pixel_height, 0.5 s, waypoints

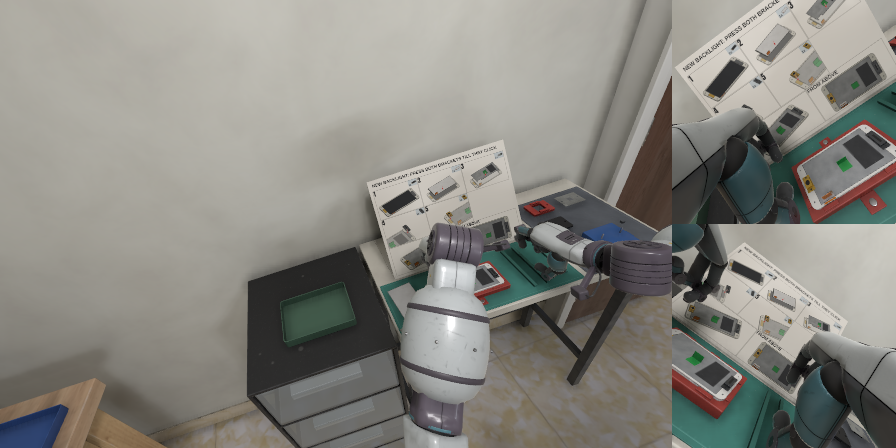R 370 659 566, -9 90 43, -29 -44 85, 27, tips 25 25 134, 25 91 135, 9 54 93. L 132 649 537, 1 100 1, 18 0 -98, 19, tips 24 -31 133, 25 -86 135, 8 -54 93. Camera 729, -13 61 78, 98 21 0

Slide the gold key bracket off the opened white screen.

R529256068500500500501t500500500i500500499m500500501 L444289013498503498499t500500500i500499500m500501500
